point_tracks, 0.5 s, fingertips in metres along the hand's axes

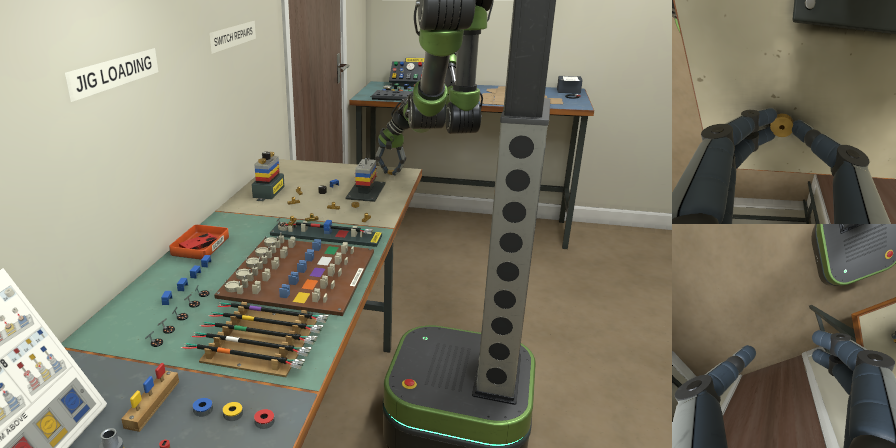R 433 -428 2284, 2 91 41, -55 36 -76, 62, tips 0 -40 145, 12 39 146, -12 39 147. L 197 -196 2169, 2 91 41, -96 -10 26, 16, tips 0 17 145, 12 -16 147, -12 -16 146. Base. Camera 743, -2 -91 -41
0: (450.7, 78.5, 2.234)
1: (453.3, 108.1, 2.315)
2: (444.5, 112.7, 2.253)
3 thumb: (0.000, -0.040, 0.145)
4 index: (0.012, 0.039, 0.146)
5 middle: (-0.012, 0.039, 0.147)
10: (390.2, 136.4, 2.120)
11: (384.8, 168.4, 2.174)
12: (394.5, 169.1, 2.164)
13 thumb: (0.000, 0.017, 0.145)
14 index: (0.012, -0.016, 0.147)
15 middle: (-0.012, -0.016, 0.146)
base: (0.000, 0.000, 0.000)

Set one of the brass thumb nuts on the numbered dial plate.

0: (450.7, 78.5, 2.234)
1: (453.3, 108.1, 2.315)
2: (444.5, 112.8, 2.252)
3 thumb: (0.000, -0.041, 0.145)
5 middle: (-0.012, 0.040, 0.147)
10: (383.7, 115.9, 2.050)
11: (380.2, 149.6, 2.102)
12: (386.3, 149.9, 2.098)
13 thumb: (0.000, 0.009, 0.142)
14 index: (0.012, -0.009, 0.144)
15 middle: (-0.012, -0.009, 0.144)
